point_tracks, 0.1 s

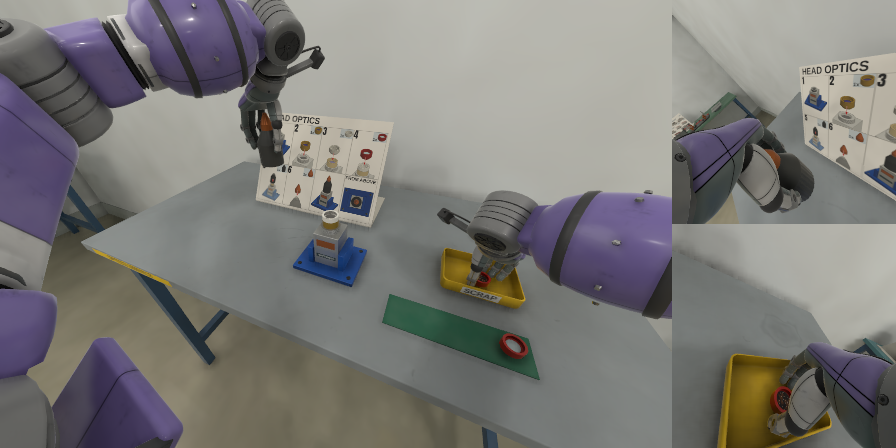R 316 113 492, 0 81 59, 84 -33 44, 46, tips 15 16 124, 21 77 125, 4 77 126, -12 78 122. L -153 -184 518, 0 81 59, 71 42 -57, 46, tips 15 -16 124, 21 -78 125, 4 -77 125, -12 -70 122. Base. Camera 1226, 0 -81 -59
0: (503.1, 231.5, 0.421)
1: (470.3, 280.8, 0.478)
2: (486.9, 268.0, 0.507)
3: (0.015, 0.016, 0.124)
4: (0.021, 0.077, 0.125)
5: (0.004, 0.077, 0.126)
6: (-0.012, 0.078, 0.122)
10: (258.1, 82.3, 0.447)
11: (276.6, 146.6, 0.499)
12: (261.3, 140.4, 0.537)
13: (0.015, -0.016, 0.124)
14: (0.021, -0.078, 0.125)
15: (0.004, -0.077, 0.125)
16: (-0.012, -0.070, 0.122)
base: (0.000, 0.000, 0.000)

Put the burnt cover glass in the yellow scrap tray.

0: (504.4, 229.7, 0.418)
1: (471.2, 279.6, 0.475)
2: (487.9, 266.8, 0.504)
10: (258.0, 81.6, 0.446)
11: (274.6, 145.4, 0.503)
12: (262.9, 140.6, 0.532)
13: (0.017, -0.040, 0.119)
14: (0.019, -0.061, 0.122)
15: (0.004, -0.068, 0.123)
